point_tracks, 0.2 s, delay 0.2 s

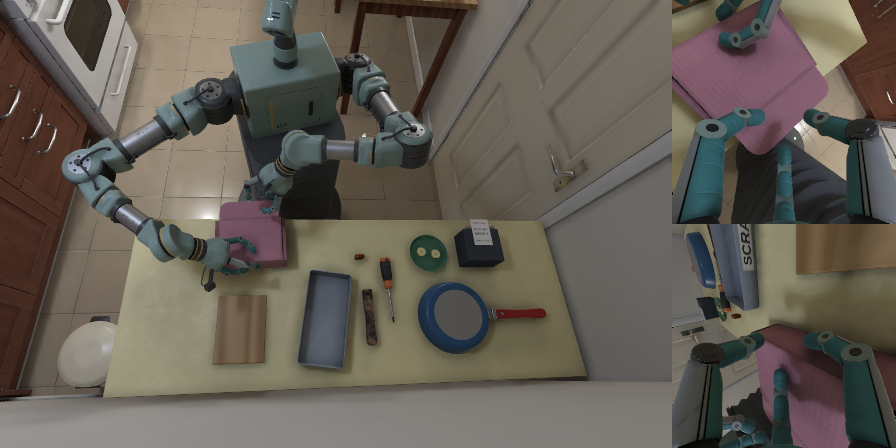R -250 110 1024, 68 27 69, -64 -25 73, 51, tips 0 -34 147, 29 17 147, -31 12 146. L -224 -71 1045, -56 51 65, -83 -28 -49, 51, tips 0 34 146, 29 -16 146, -30 -17 147. Base. Camera 1079, 10 -40 -91
0: (211.0, 252.2, 0.941)
1: (254.8, 264.8, 0.998)
2: (243.4, 256.9, 1.050)
3: (0.000, -0.034, 0.147)
4: (0.029, 0.017, 0.147)
5: (-0.031, 0.012, 0.146)
10: (277.8, 174.7, 0.967)
11: (248.1, 195.2, 1.027)
12: (270.5, 202.7, 1.062)
13: (0.000, 0.034, 0.146)
14: (0.029, -0.016, 0.146)
15: (-0.030, -0.017, 0.147)
base: (0.000, 0.000, 0.000)

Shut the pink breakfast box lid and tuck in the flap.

0: (211.8, 252.4, 0.944)
1: (255.5, 265.3, 1.000)
2: (243.6, 257.1, 1.054)
4: (0.029, 0.017, 0.146)
5: (-0.029, 0.023, 0.148)
10: (261.1, 172.6, 1.021)
11: (231.9, 191.1, 1.077)
12: (253.0, 200.2, 1.111)
13: (0.000, 0.033, 0.146)
14: (0.029, -0.017, 0.146)
15: (-0.030, -0.016, 0.147)
base: (0.000, 0.000, 0.001)
